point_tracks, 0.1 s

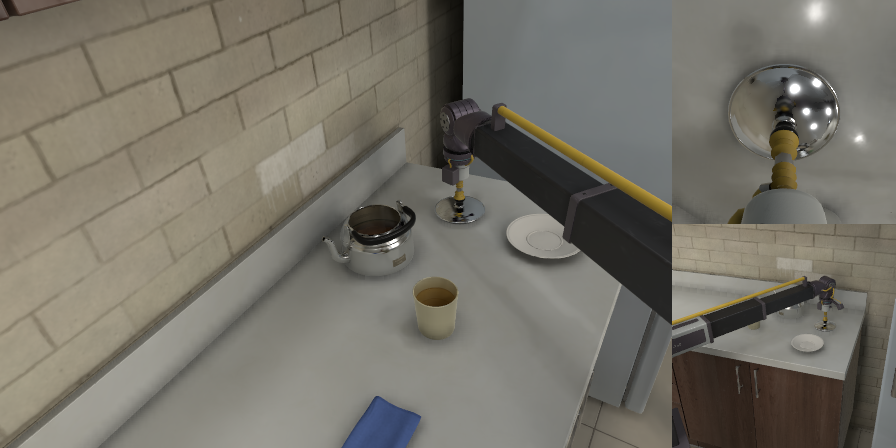R 281 -61 1080, 14 81 57, 62 37 -69, 0. Camera 1540, -14 -81 -57
0: (458.8, 148.7, 1.012)
1: (454.9, 194.8, 1.087)
2: (461.9, 197.7, 1.073)

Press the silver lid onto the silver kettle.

0: (458.8, 150.3, 1.014)
1: (454.9, 196.2, 1.088)
2: (462.0, 199.1, 1.075)
